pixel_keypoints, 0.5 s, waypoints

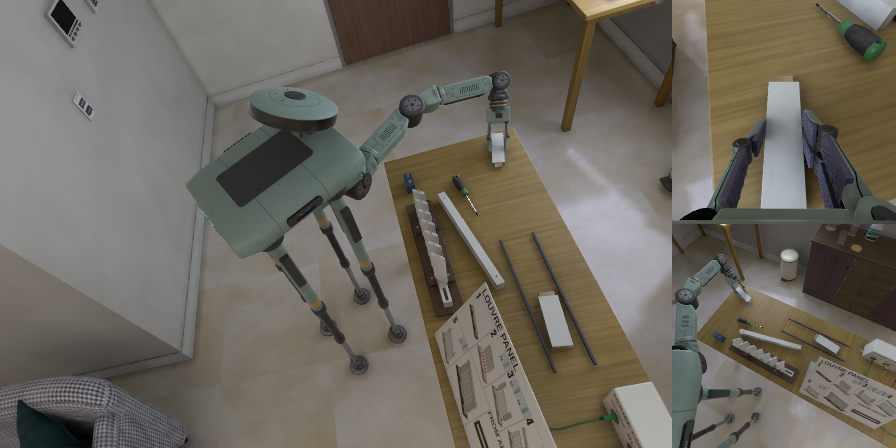R 641 -309 1706, 9 96 25, -95 1 31, 44. Base. Camera 2170, -26 -56 -79

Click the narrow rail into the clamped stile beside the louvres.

R661307454668356456653357454
